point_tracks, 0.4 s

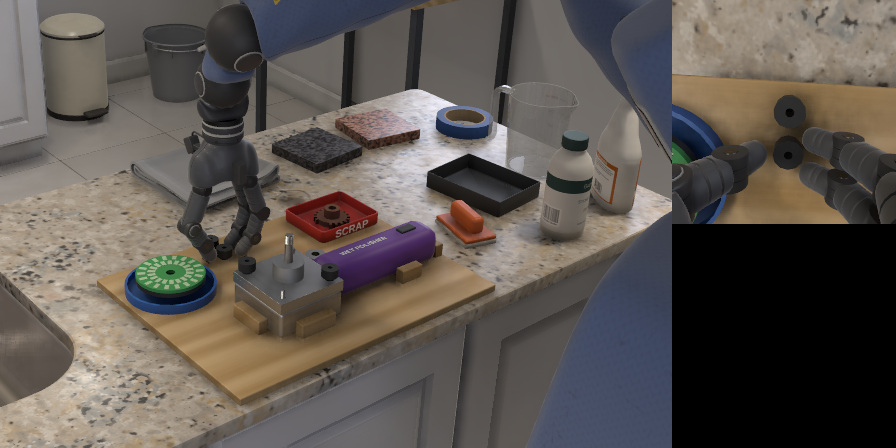R -171 32 1697, -5 88 47, 77 -27 58, 27, tips 0 -26 176, 15 24 178, -15 24 178. Base. Camera 1784, 4 -88 -47
0: (222.1, 172.2, 1.641)
1: (209.4, 248.2, 1.683)
2: (234.8, 239.6, 1.711)
3: (0.000, -0.026, 0.176)
4: (0.015, 0.024, 0.178)
5: (-0.015, 0.024, 0.178)
base: (0.000, 0.000, 0.000)

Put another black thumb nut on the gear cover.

0: (221.5, 172.8, 1.642)
1: (211.2, 248.0, 1.686)
2: (232.0, 240.9, 1.709)
3: (0.000, -0.021, 0.176)
4: (0.015, 0.019, 0.178)
5: (-0.015, 0.019, 0.178)
